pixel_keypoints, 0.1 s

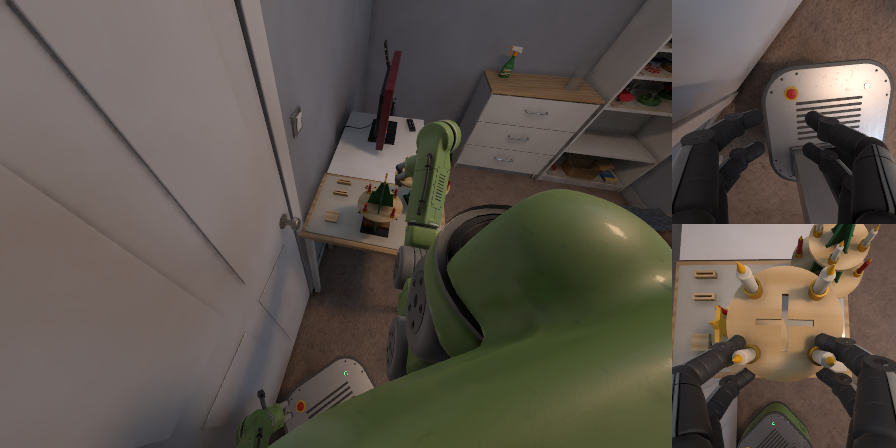R 263 -148 778, 10 20 98, 98 17 -13, 66, tips 19 -45 146, 18 38 146, -18 41 147, -18 -39 146. L -213 700 835, 5 53 85, 91 -38 19, 39, tips 18 28 147, 18 -28 147, -18 -28 147, -18 28 147. Base. Head -31 53. Camera 1638, 0 -60 -80

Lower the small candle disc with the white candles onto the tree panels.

R575400495556424493577428497t500503500i500498500m500495499r500505500 L432792500450775501433790498i500500500m500500500r500500500 B500500500 E501500
